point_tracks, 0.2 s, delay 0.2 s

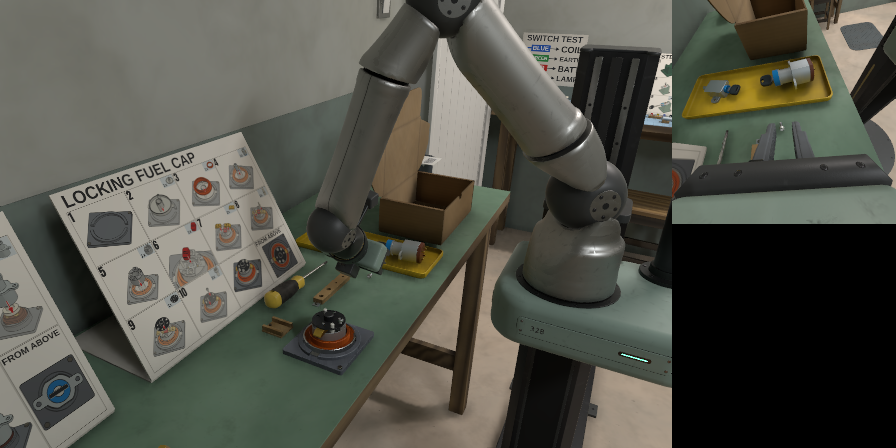R 64 78 1020, 32 32 89, 87 28 -41, 22. Base. Camera 1327, 1 -91 -40
0: (349.8, 245.8, 0.913)
1: (358.3, 259.8, 1.029)
2: (377.9, 266.7, 1.011)
base: (0.000, 0.000, 0.000)

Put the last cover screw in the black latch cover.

0: (351.1, 249.8, 0.929)
1: (358.8, 257.9, 1.047)
2: (379.1, 262.0, 1.032)
